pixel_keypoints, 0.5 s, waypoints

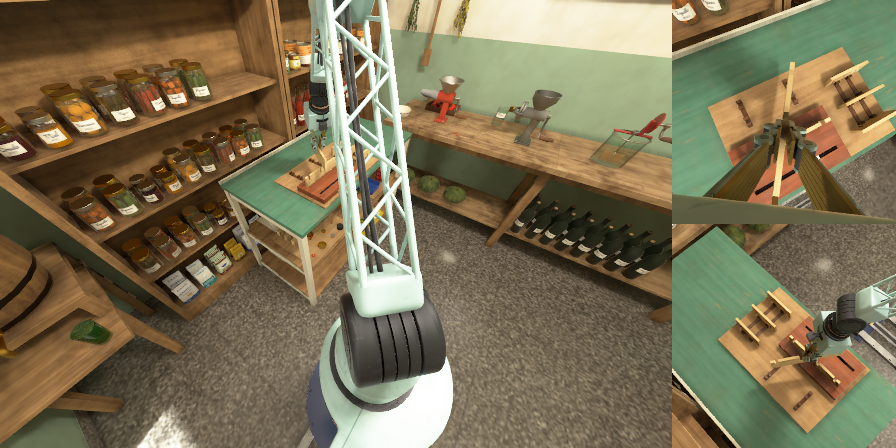R -90 -383 1131, -10 40 91, 95 -25 21, 9. Camera 768, 0 -67 -74

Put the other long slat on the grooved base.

R490358500485388490486387492
